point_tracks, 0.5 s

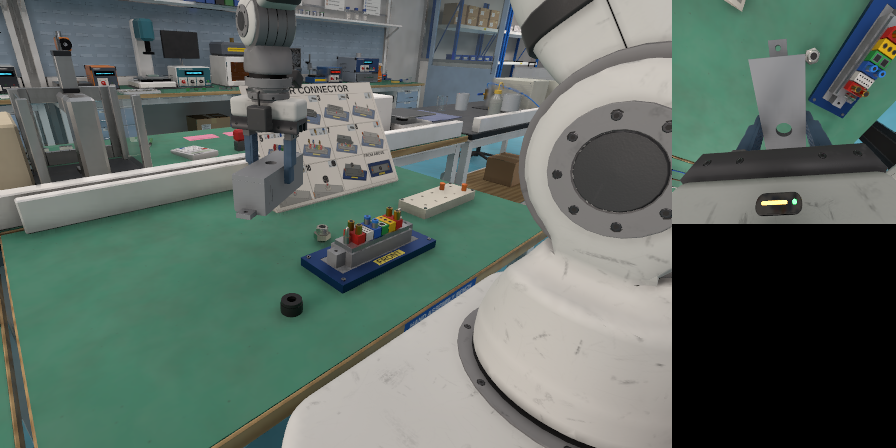R -109 -86 627, -4 90 43, 96 15 -23, 53. Base. Camera 346, 4 -91 -42
0: (267.9, 97.6, 0.575)
1: (250.7, 169.5, 0.635)
2: (290.6, 174.8, 0.618)
base: (0.000, 0.000, 0.000)

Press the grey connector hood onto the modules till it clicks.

0: (343.6, 99.9, 0.580)
1: (325.6, 169.9, 0.648)
2: (355.6, 177.9, 0.615)
